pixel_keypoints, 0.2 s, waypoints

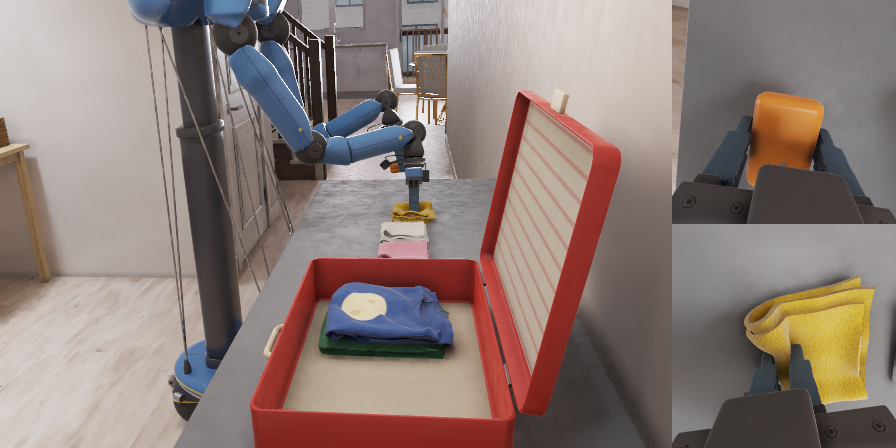R 235 -49 1818, 2 99 13, -12 13 -98, 15. L 229 -200 2055, 28 91 29, -11 33 -94, 63. Base. Camera 574, -4 -95 -32

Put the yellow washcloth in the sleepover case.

R576417500576475498576477503 L557361500566414502566408498 B500500500
